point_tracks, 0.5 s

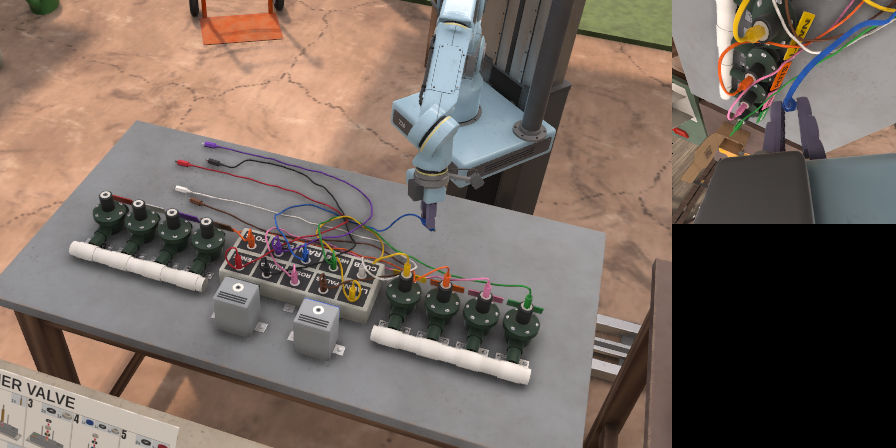R 188 -6 1558, 2 87 49, -31 -46 83, 13. Base. Camera 1268, 3 -72 -69
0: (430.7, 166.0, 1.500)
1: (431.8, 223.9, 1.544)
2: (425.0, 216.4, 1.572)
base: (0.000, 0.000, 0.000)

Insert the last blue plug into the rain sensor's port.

0: (403.6, 180.2, 1.466)
1: (391.5, 238.9, 1.505)
2: (385.3, 234.3, 1.519)
